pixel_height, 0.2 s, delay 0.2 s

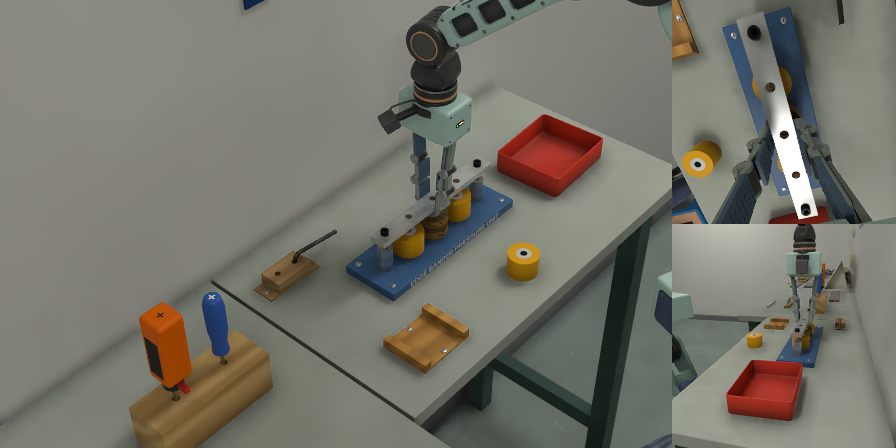R 104 1102 1359, -1 100 0, -72 0 69, 27. Base. Camera 1199, -3 65 76, 100 4 0

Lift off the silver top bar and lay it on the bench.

R432187105500500500473 B500500500
